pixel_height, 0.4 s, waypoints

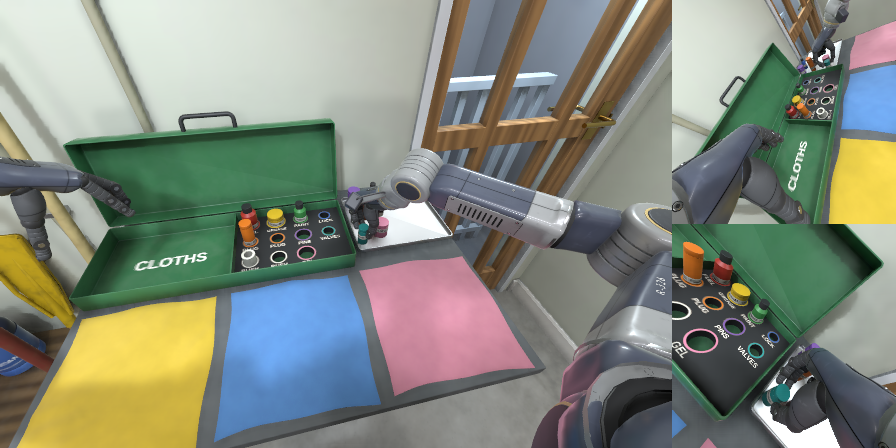R 68 452 481, 0 100 0, -45 0 90, 24, tips 15 26 124, 24 67 125, 7 64 125, -10 41 66, -22 40 59. L -386 297 314, 0 100 0, -55 0 -84, 96, tips 15 12 123, 21 -106 124, 4 -106 125, -13 -107 122, -28 -104 102. Base. Head -12 42. Camera 499, 0 67 74, 100 0 0

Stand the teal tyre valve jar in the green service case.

R363228047500500500495t500500500i500493500m500497499r500500499l500500500 L087228203 B500500500 E500501
